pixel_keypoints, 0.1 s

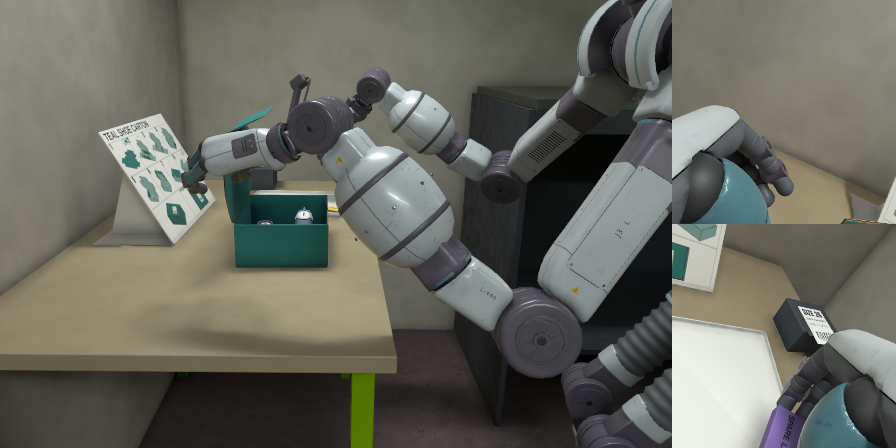R -1 -187 1657, -1 95 30, -76 -20 61, 63, tips 21 15 153, 30 98 155, 6 99 154. L -210 -84 1006, -35 33 88, 91 -12 41, 44, tips 22 -26 153, 30 -90 155, 5 -91 155. Base. Camera 1217, 1 -96 -29

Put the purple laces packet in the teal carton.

R498343498507407501489403495t500511499i500493499m500496499 L396384500402426501363431499t500500500m501500500 B500500500
